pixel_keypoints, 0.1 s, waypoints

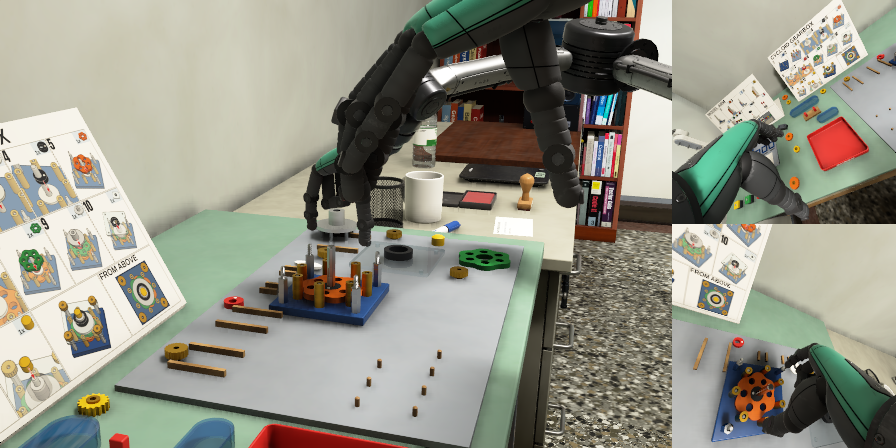R 1 6 1027, -4 97 26, -72 -21 66, 57, tips 15 -2 124, 15 94 125, 6 44 66, -10 41 59, -22 40 53. L 73 -25 445, -1 96 28, 98 7 -21, 96, tips 15 12 123, 21 -106 124, 4 -106 125, -13 -107 122, -28 -104 102. Base. Camera 408, 1 -96 -28

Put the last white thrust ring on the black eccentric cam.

R494369576499499577473489556t500520500i500482500m500499508r500499507l501499507 L636122501727441500526425500 B500500500
